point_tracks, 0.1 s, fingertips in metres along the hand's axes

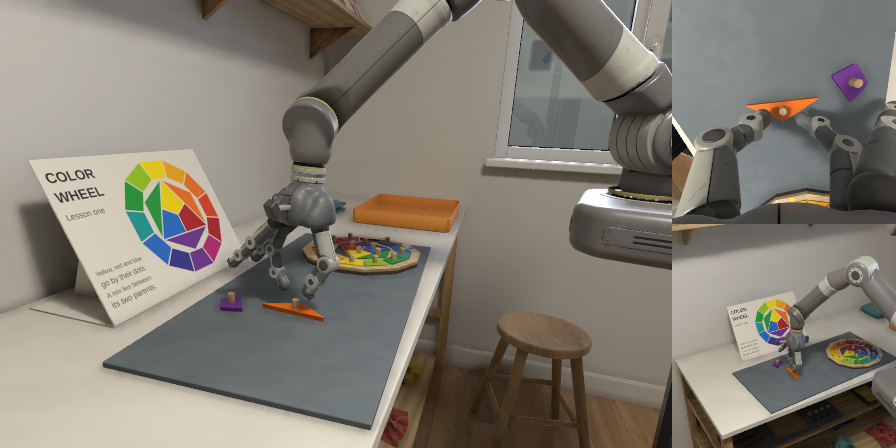R -70 101 763, -12 98 18, -84 -19 51, 32, tips 0 -29 176, 30 124 157, 0 26 179, -30 125 157. Camera 341, 4 -97 -23
0: (302.6, 213.6, 0.741)
1: (307.4, 284.2, 0.750)
2: (284.1, 276.5, 0.776)
3 thumb: (0.000, -0.029, 0.176)
4 index: (0.030, 0.124, 0.157)
5 middle: (0.000, 0.026, 0.179)
6 ring: (-0.030, 0.125, 0.157)

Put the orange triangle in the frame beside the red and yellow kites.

0: (302.6, 215.0, 0.743)
1: (306.7, 285.3, 0.751)
2: (284.5, 277.9, 0.777)
3 thumb: (0.000, -0.026, 0.176)
5 middle: (0.000, 0.024, 0.179)
